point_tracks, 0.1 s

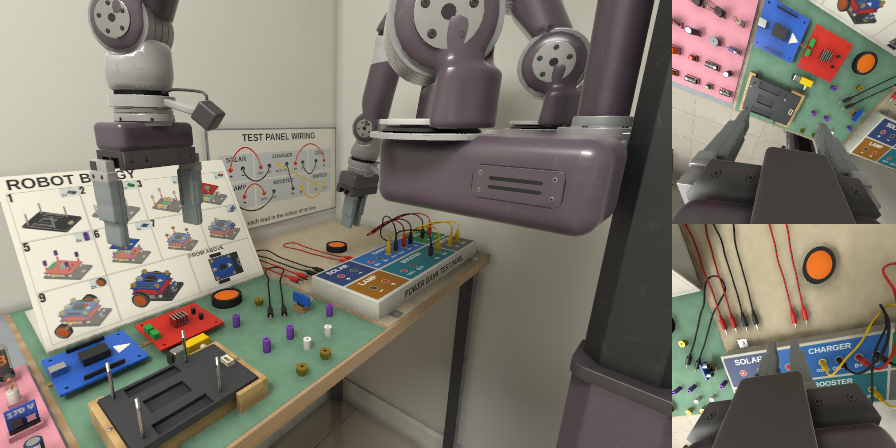R 36 -7 881, -17 92 35, 67 -15 73, 19. L -223 0 454, -1 96 27, 47 -24 85, 94. Base. Camera 358, 1 -96 -27
0: (359.8, 172.1, 0.838)
1: (344.8, 221.1, 0.867)
2: (355.0, 218.8, 0.895)
10: (144.9, 123.7, 0.421)
11: (193.9, 213.1, 0.503)
12: (112.4, 234.9, 0.406)
base: (0.000, 0.000, 0.000)

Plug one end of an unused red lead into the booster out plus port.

0: (337.3, 173.1, 0.825)
1: (325.1, 223.9, 0.849)
2: (336.0, 221.3, 0.877)
10: (144.9, 123.6, 0.421)
11: (194.0, 213.1, 0.503)
12: (112.5, 235.0, 0.406)
